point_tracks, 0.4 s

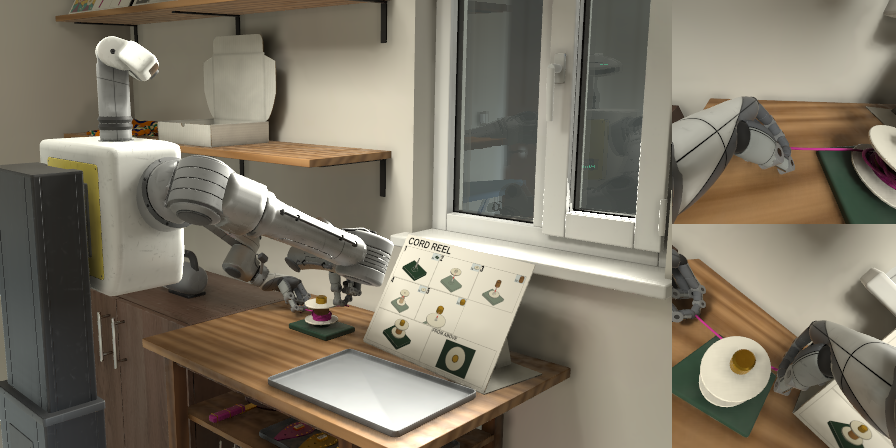R 21 214 2042, 0 98 19, 67 -14 73, 0, tips 19 47 124, 20 59 125, 7 48 68, -12 47 60. L -91 247 2208, 53 80 -28, -63 15 -76, 0, tips 19 -44 123, 20 -56 124, 7 -49 68, -11 -47 60. Base. Camera 673, -1 -98 -19
0: (342.9, 259.7, 2.019)
1: (340.4, 304.8, 2.034)
2: (345.4, 303.1, 2.049)
3: (0.019, 0.047, 0.124)
4: (0.020, 0.059, 0.125)
5: (0.007, 0.048, 0.068)
6: (-0.012, 0.047, 0.060)
10: (281.8, 274.9, 2.242)
11: (300.9, 310.1, 2.200)
12: (305.5, 308.5, 2.215)
13: (0.019, -0.044, 0.123)
14: (0.020, -0.056, 0.124)
15: (0.007, -0.049, 0.068)
16: (-0.011, -0.047, 0.060)
base: (0.000, 0.000, 0.000)

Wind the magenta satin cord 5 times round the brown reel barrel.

0: (338.6, 262.0, 2.001)
1: (335.6, 307.2, 2.018)
2: (341.5, 305.8, 2.030)
3: (0.021, 0.063, 0.115)
4: (0.022, 0.043, 0.116)
6: (-0.012, 0.046, 0.060)
10: (281.8, 274.9, 2.241)
11: (301.0, 310.1, 2.200)
12: (305.6, 308.5, 2.215)
13: (0.021, -0.059, 0.115)
14: (0.023, -0.042, 0.116)
16: (-0.011, -0.046, 0.060)
